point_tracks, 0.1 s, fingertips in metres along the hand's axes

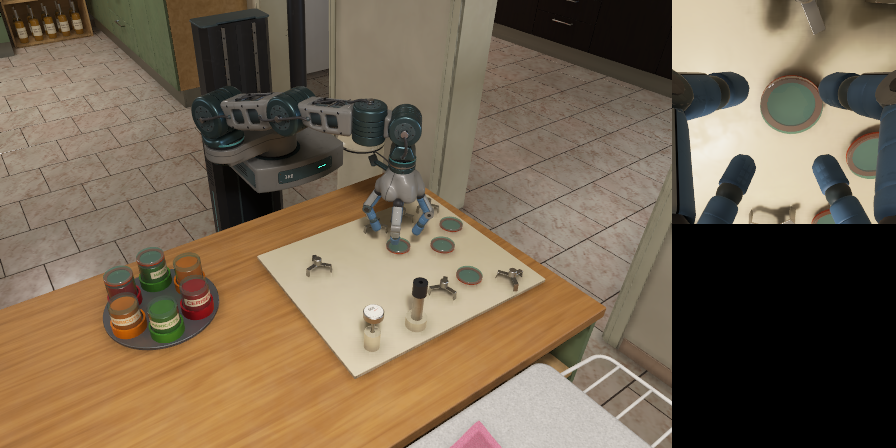R 142 6 1314, -1 81 59, 99 10 -13, 72, tips 0 -46 158, 45 0 157, 0 45 157, -45 0 157. Base. Camera 847, 0 -81 -58
0: (399.4, 182.0, 1.243)
1: (376.1, 223.6, 1.319)
2: (415.3, 227.5, 1.308)
3 thumb: (0.000, -0.046, 0.158)
4 index: (0.045, 0.000, 0.157)
5 middle: (0.000, 0.045, 0.157)
6 ring: (-0.045, 0.000, 0.157)
base: (0.000, 0.000, 0.000)

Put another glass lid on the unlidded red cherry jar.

0: (402.4, 183.2, 1.247)
1: (379.3, 224.9, 1.323)
2: (418.4, 228.5, 1.311)
4 index: (0.046, 0.000, 0.157)
5 middle: (0.000, 0.046, 0.157)
